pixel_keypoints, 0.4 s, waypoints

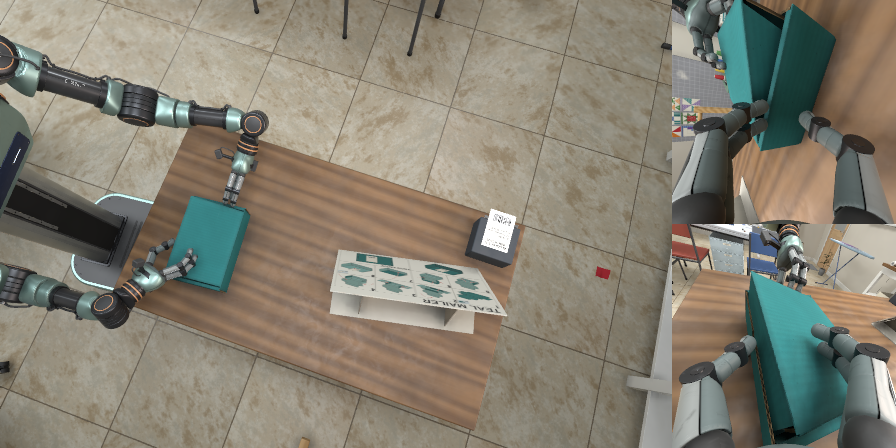R -437 71 1243, 57 -64 52, 82 40 -40, 65, tips 0 -40 145, 12 37 146, -12 46 146. L -312 -77 1320, -36 88 30, -5 -34 94, 34, tips 0 26 145, 12 -25 147, -12 -26 147. Base. Camera 1327, -1 -24 -97

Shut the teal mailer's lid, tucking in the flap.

R307578517328524517351544515t500496500i500506500m500495500 L407405505397457501395463512t500500500i500500500m500529490 B500499500
